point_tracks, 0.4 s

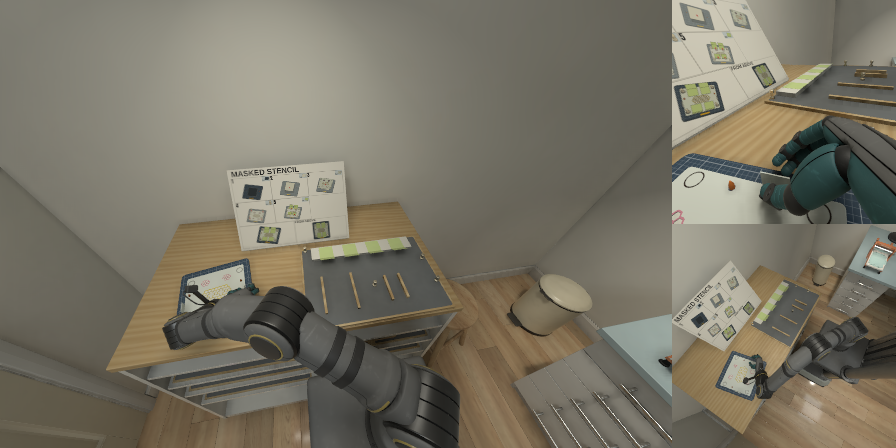R -290 205 712, -23 0 97, 95 -21 22, 20, tips 13 23 104, 17 56 106, 3 55 105. Base. Camera 660, 0 -74 -68
0: (236.1, 300.2, 0.595)
1: (237.1, 289.2, 0.707)
2: (250.2, 285.7, 0.716)
3: (0.013, 0.023, 0.104)
4: (0.017, 0.056, 0.106)
5: (0.003, 0.055, 0.105)
base: (0.000, 0.000, 0.000)

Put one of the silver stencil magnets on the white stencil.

0: (232.3, 297.6, 0.566)
1: (233.9, 286.7, 0.679)
2: (247.8, 283.0, 0.688)
